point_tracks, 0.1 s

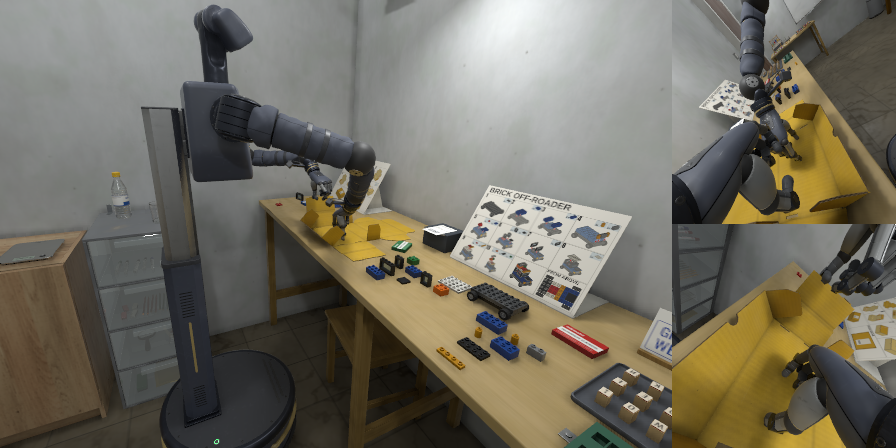R 12 42 1319, -3 94 33, -42 -31 85, 39, tips 16 6 125, 15 78 126, 6 44 73, -10 41 65, -21 40 59. L -68 -99 1358, 8 98 19, -60 -10 80, 22, tips 17 -21 107, 17 -72 107, 6 -44 74, -10 -40 66, -21 -39 60. Base. Camera 477, 3 -95 -32
0: (338.8, 205.8, 1.280)
1: (341.0, 235.4, 1.294)
2: (335.0, 230.6, 1.345)
3: (0.016, 0.006, 0.125)
4: (0.015, 0.078, 0.126)
5: (0.006, 0.044, 0.073)
6: (-0.010, 0.041, 0.065)
7: (-0.021, 0.040, 0.059)
10: (317.0, 172.7, 1.336)
11: (316.9, 200.2, 1.375)
12: (322.3, 200.6, 1.342)
13: (0.017, -0.021, 0.107)
14: (0.017, -0.072, 0.107)
15: (0.006, -0.044, 0.074)
16: (-0.010, -0.040, 0.066)
17: (-0.021, -0.039, 0.060)
base: (0.000, 0.000, 0.000)

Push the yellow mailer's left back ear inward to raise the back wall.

0: (338.7, 211.1, 1.284)
1: (341.2, 241.0, 1.293)
2: (334.3, 235.5, 1.351)
3: (0.015, 0.004, 0.125)
4: (0.015, 0.089, 0.126)
5: (0.006, 0.044, 0.072)
10: (326.1, 175.0, 1.361)
11: (326.7, 201.9, 1.401)
12: (332.5, 202.1, 1.368)
13: (0.016, -0.021, 0.107)
14: (0.016, -0.072, 0.108)
15: (0.006, -0.043, 0.074)
